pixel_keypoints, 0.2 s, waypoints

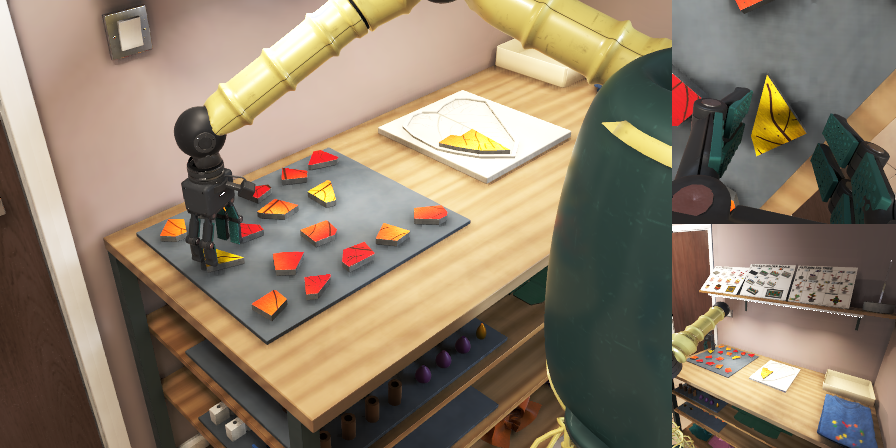R -220 38 1375, 3 83 56, -47 51 -73, 66. Base. Camera 855, -3 -83 -56

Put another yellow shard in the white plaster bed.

R373448502394513502367550502
